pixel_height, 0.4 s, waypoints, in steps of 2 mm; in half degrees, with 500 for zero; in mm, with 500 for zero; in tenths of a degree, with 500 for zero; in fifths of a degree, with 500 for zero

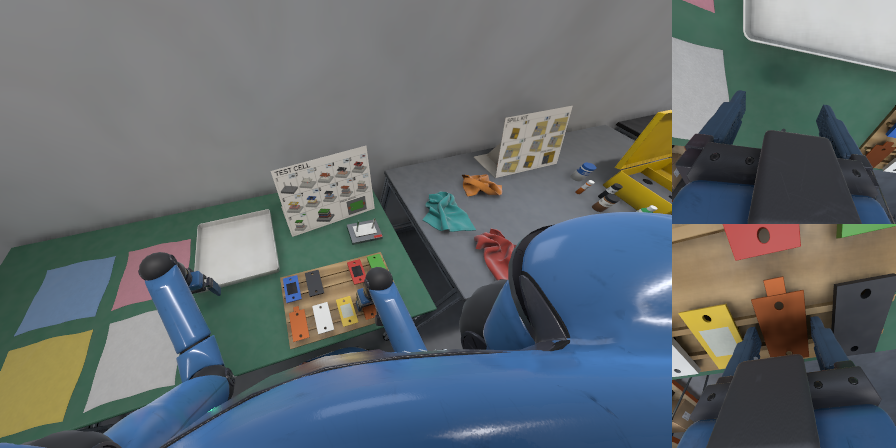R 119 829 236, 0 100 0, 96 0 28, 67. L -450 750 242, 0 100 0, 96 0 29, 94. Base. Head -17 54. Camera 1657, 0 81 58, 100 0 0

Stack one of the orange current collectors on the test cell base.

R368303414500500500494 L201294453501501501500 B500500500 E500500
